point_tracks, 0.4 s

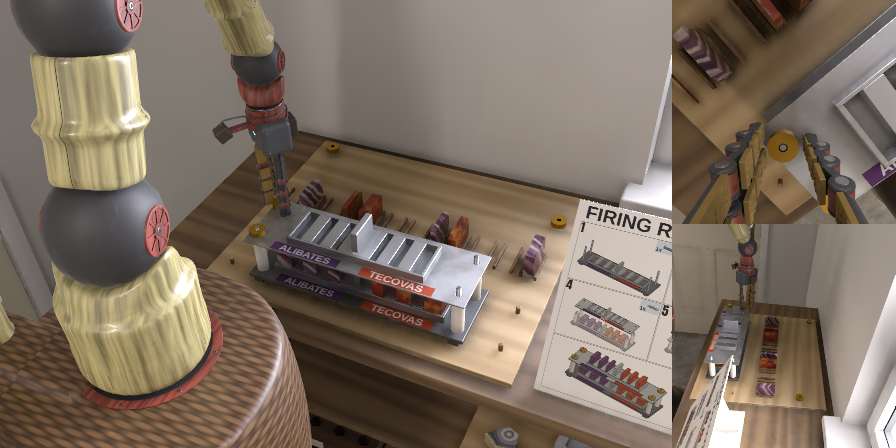R -103 -46 1373, 8 78 63, 41 55 -73, 37. Base. Camera 956, -8 -77 -63
0: (270.0, 142.4, 1.297)
1: (273.2, 189.8, 1.393)
2: (284.1, 206.1, 1.352)
base: (0.000, 0.000, 0.000)

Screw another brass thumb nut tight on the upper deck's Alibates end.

0: (270.1, 142.2, 1.298)
1: (263.9, 196.5, 1.380)
2: (293.5, 199.1, 1.367)
